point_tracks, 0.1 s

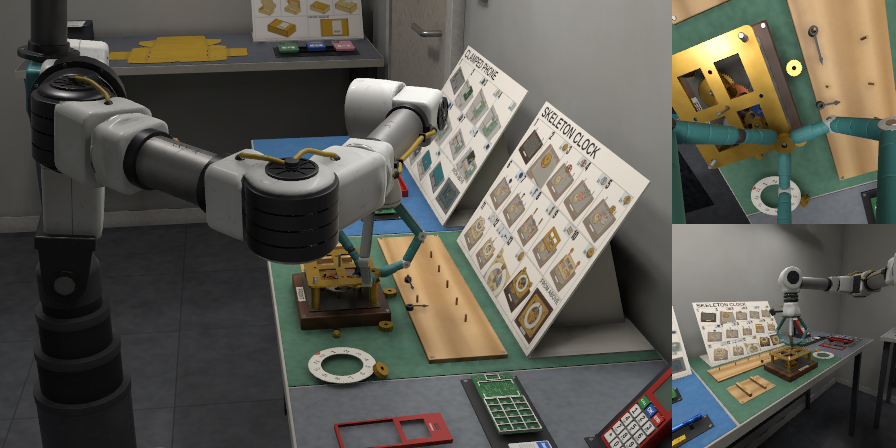R 57 102 1404, 1 93 38, 74 25 -63, 17, tips 0 -15 166, 13 7 166, -12 8 166. Camera 683, -1 -92 -38
0: (372.6, 217.1, 1.359)
1: (362.8, 285.8, 1.416)
2: (381.0, 292.9, 1.393)
3: (0.000, -0.015, 0.166)
4: (0.013, 0.007, 0.166)
5: (-0.012, 0.008, 0.166)

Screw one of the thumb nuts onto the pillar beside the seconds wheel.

0: (371.8, 216.6, 1.358)
1: (370.1, 285.6, 1.414)
2: (372.7, 291.9, 1.394)
3: (0.000, -0.011, 0.164)
4: (0.007, 0.004, 0.163)
5: (-0.007, 0.004, 0.163)
